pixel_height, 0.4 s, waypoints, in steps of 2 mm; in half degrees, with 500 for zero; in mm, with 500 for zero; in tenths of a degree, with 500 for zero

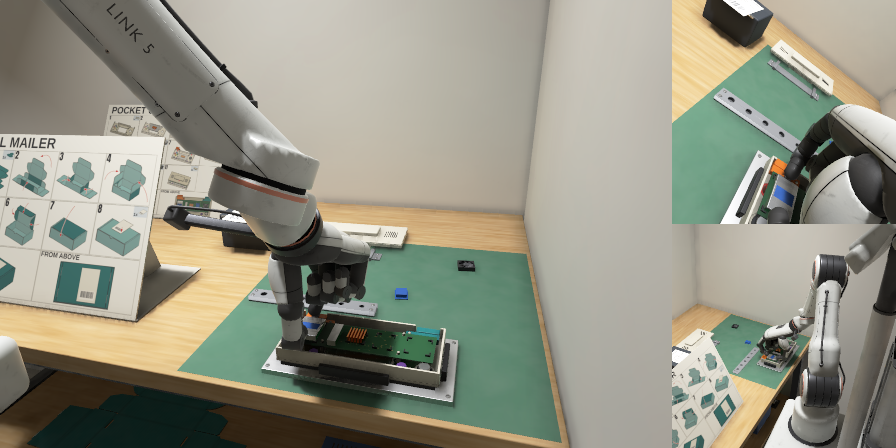R -49 365 544, 0 100 2, 30 -2 95, 21, tips 24 38 155, 24 96 157, 9 64 89, -14 60 80, -31 60 72. Base. Camera 1199, -1 36 93, 100 4 0

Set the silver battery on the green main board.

R309327417500500500503t500498500i500501500m500499500r500499500l501500500 B500500500
